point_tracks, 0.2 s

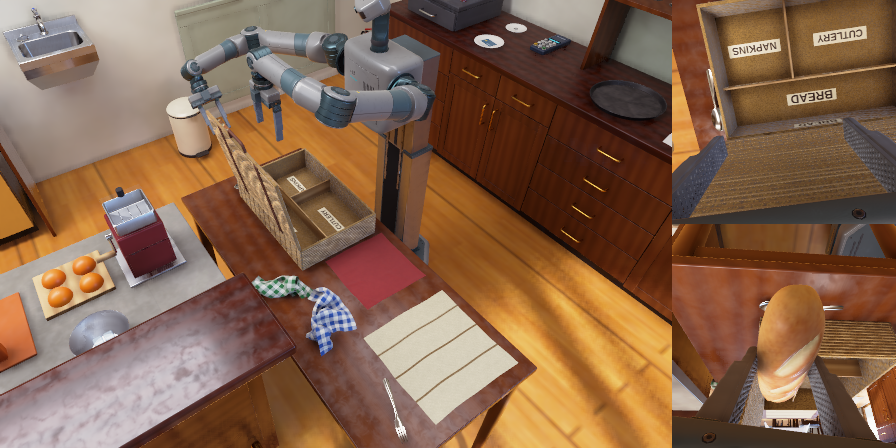R -478 -397 2055, 43 89 17, 84 -46 29, 55. L -235 -340 1744, 2 70 71, 57 58 -58, 128. Base. Camera 1403, -1 -70 -71
0: (206.6, 101.0, 2.035)
1: (212.1, 131.4, 2.045)
2: (228.4, 124.1, 2.066)
10: (264.6, 96.9, 1.659)
11: (279.2, 136.8, 1.702)
12: (258.4, 117.3, 1.787)
base: (0.000, 0.000, 0.000)

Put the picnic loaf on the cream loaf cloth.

0: (217.7, 97.0, 2.049)
1: (224.1, 127.0, 2.059)
2: (239.5, 119.6, 2.082)
10: (264.6, 96.9, 1.659)
11: (279.2, 136.8, 1.701)
12: (258.4, 117.3, 1.787)
